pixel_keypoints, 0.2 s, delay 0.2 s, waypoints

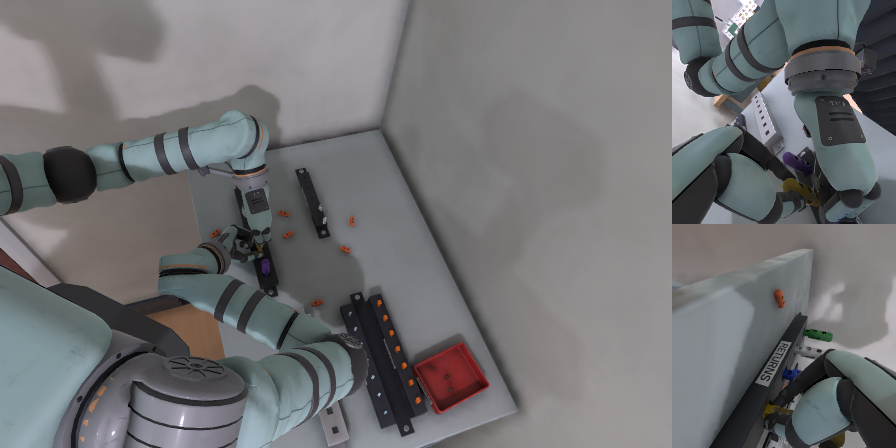R -154 51 938, 68 25 69, -18 -85 49, 0, tips 12 31 103, 14 47 104, 6 37 55. L -147 26 893, -9 52 85, -40 -80 45, 3, tips 11 -28 104, 13 -49 105, 6 -38 54. Base. Camera 865, 9 -52 -85

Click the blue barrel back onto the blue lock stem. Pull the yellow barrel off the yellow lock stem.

R371518506423547506422534506t505529484i507471482m500500499 L419465500421512498424523501t506467482i507530482m500499499 B500500500
